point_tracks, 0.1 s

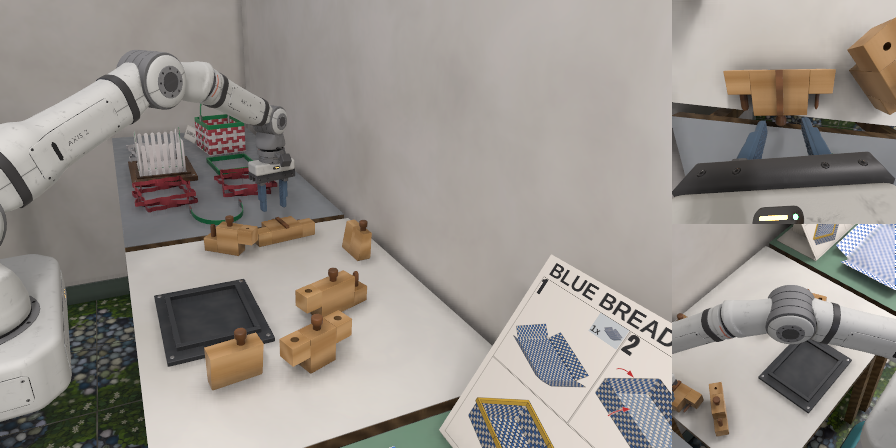R -165 -52 1341, -1 91 41, -82 23 -53, 47. Camera 579, 2 -91 -41
0: (270.5, 159.3, 1.292)
1: (283.5, 200.6, 1.358)
2: (261.1, 205.8, 1.323)

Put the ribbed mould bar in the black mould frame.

0: (270.8, 162.5, 1.312)
1: (284.0, 203.3, 1.376)
2: (261.1, 208.0, 1.345)
